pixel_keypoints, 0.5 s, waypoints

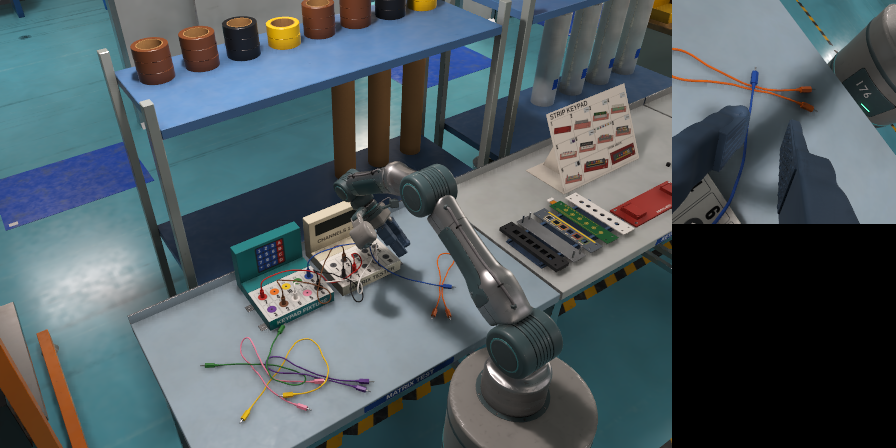R 195 81 1811, 62 78 13, -35 42 -84, 32. Base. Camera 1347, -3 -78 -63

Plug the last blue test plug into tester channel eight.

R564541515597559516599572515 B500500500
